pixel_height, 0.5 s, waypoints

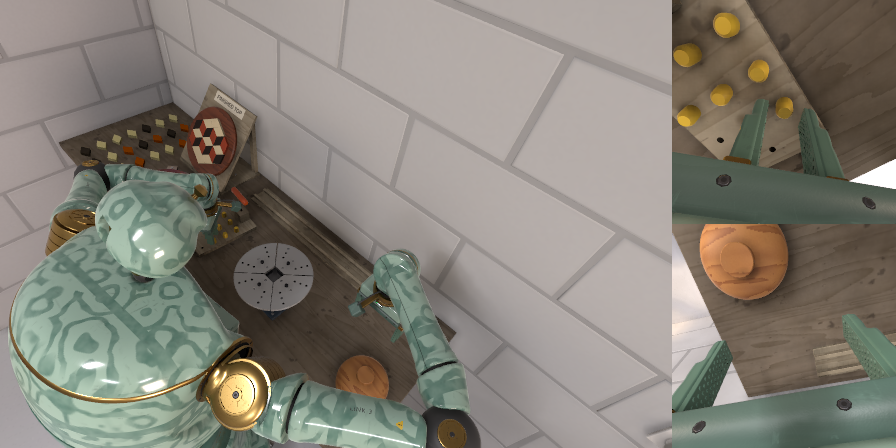R 180 800 411, 0 100 0, -72 0 69, 99. L -289 949 748, 0 100 -1, -9 -1 -100, 29. Base. Camera 992, 8 75 66, 99 -10 0

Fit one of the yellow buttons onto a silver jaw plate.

R376320192500500500500 L212238029500500500500
